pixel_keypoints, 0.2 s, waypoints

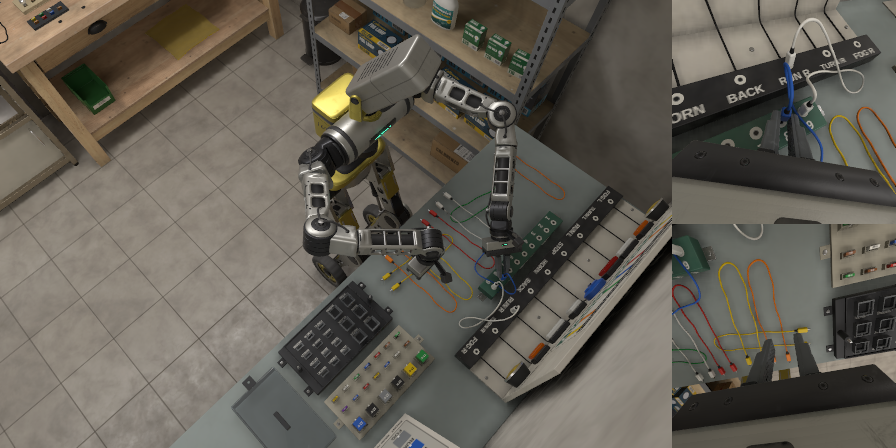R 256 140 1528, 5 45 89, -70 65 -29, 28. L 529 155 1639, 13 94 32, -99 15 -3, 12. Base. Camera 2469, -5 -44 -89

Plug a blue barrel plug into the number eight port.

R589546500 L663518501662571501667569501
